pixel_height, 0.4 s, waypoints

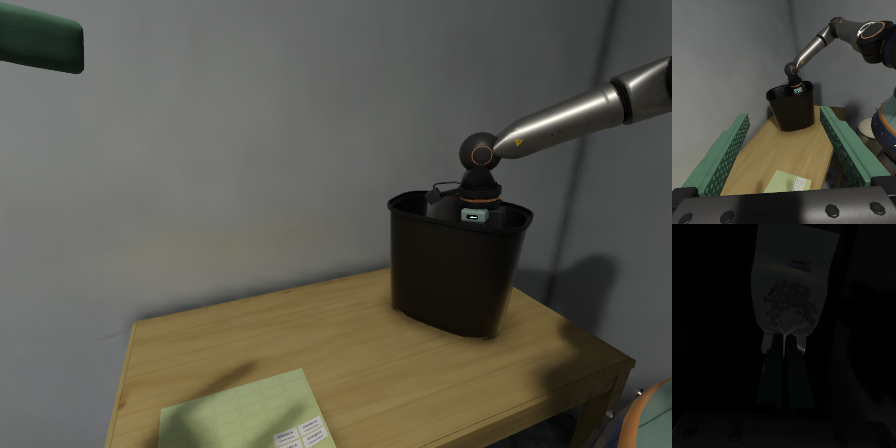R 259 332 581, 8 99 -7, 59 1 81, 2. L -138 -23 167, 61 17 77, 76 13 -63, 80. Camera 433, -1 36 93, 100 2 0

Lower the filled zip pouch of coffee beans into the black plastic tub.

R475282087500500499502 L006033456
